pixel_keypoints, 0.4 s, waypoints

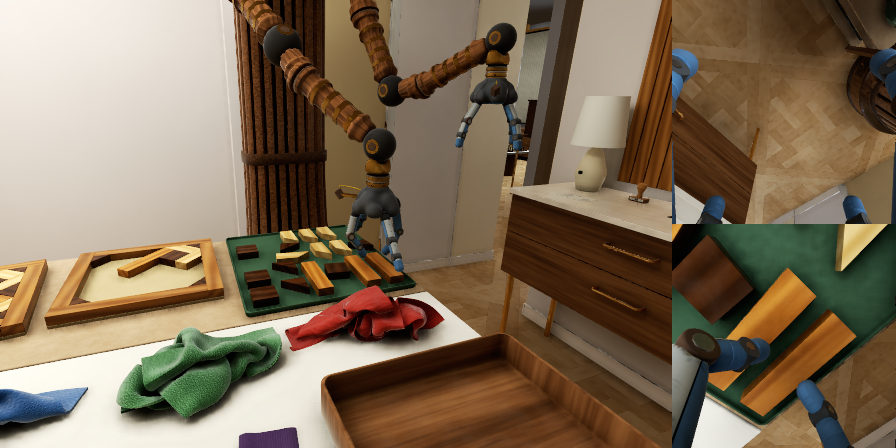R 104 71 1039, -1 94 33, 95 -9 30, 44, tips 0 -32 179, 143 0 160, 0 32 179, -146 0 158. L 464 -256 1172, -1 95 32, -90 13 -41, 195, tips 0 110 179, 110 0 179, 0 -110 179, -110 0 179. Base. Camera 466, 1 -95 -32

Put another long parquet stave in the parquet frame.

R542475502530540501550536499t500500500i504500496m500499500r500500500 L655313501 B500500500
